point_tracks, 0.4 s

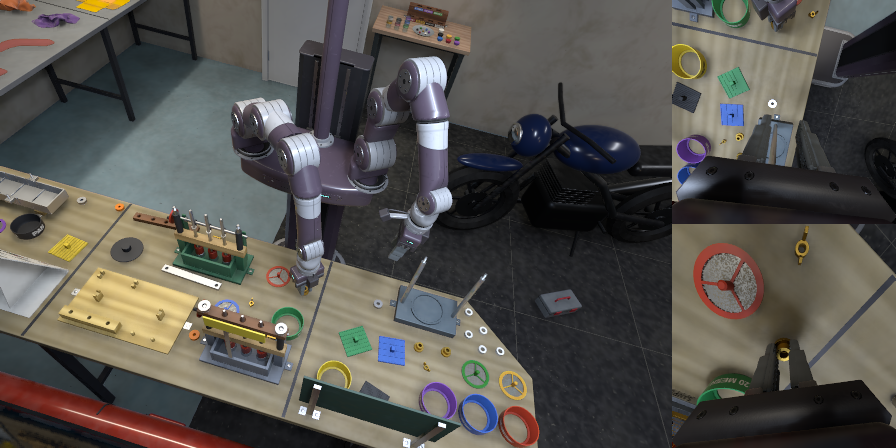R -100 206 1255, -13 63 77, 85 -33 41, 18. L 166 72 1092, -29 57 77, 24 -73 64, 36. Base. Camera 1132, 13 -63 -77
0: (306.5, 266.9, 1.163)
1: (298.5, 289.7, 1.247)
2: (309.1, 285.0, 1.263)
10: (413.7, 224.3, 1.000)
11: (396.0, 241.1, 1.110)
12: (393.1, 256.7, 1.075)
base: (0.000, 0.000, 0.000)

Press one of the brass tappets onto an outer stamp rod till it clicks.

0: (292.3, 253.0, 1.117)
1: (287.6, 276.5, 1.204)
2: (293.5, 274.0, 1.213)
10: (413.5, 224.2, 1.000)
11: (395.9, 241.0, 1.110)
12: (393.0, 256.5, 1.075)
